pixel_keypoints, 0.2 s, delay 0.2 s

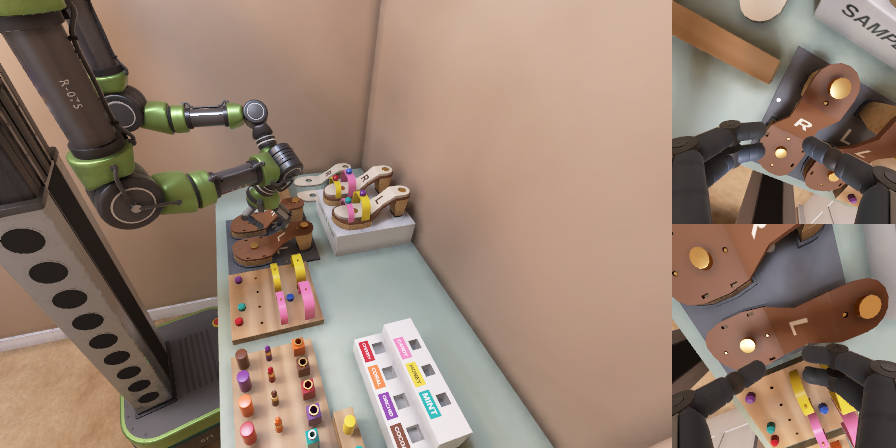R -195 14 934, 2 74 68, 100 0 -2, 34, tips 0 -26 129, 12 25 131, -12 25 131. L -213 -122 1061, -6 76 64, 62 53 -57, 34, tips 0 26 130, 12 -25 131, -12 -25 131. Base. Camera 1539, 5 -76 -64

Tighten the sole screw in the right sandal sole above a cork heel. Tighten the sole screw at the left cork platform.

R411473529407523514427517533t500500500i500500500m500500500 L455401499466451511448448488t500500500i500500500m500500500 B500500500
